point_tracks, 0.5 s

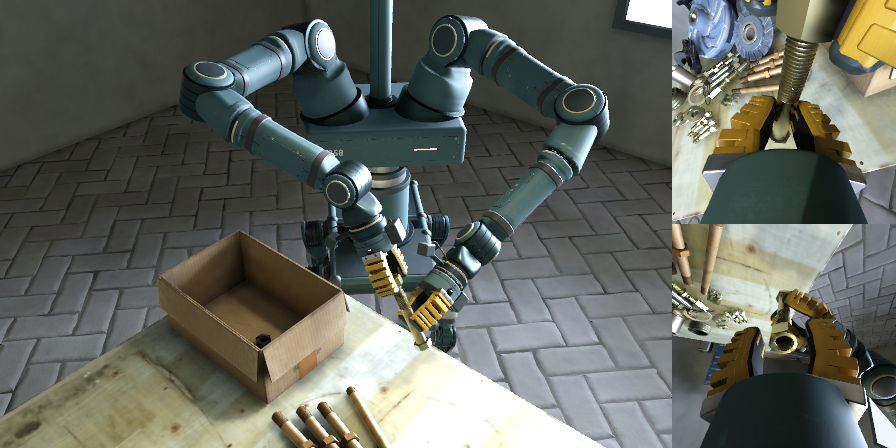R 103 102 1148, 43 87 24, 33 -39 86, 46. L 142 176 1169, -66 70 -27, -41 -5 91, 16. Camera 933, -3 -82 -57
0: (364.3, 221.5, 1.119)
1: (387.1, 288.2, 1.119)
2: (396.3, 271.0, 1.176)
10: (452.3, 271.8, 1.201)
11: (407.2, 316.9, 1.186)
12: (417.5, 320.5, 1.153)

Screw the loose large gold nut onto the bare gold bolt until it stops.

0: (364.7, 221.4, 1.119)
1: (404.6, 279.1, 1.122)
2: (380.2, 279.7, 1.173)
10: (452.4, 271.3, 1.201)
11: (408.6, 316.8, 1.181)
12: (416.3, 319.5, 1.157)
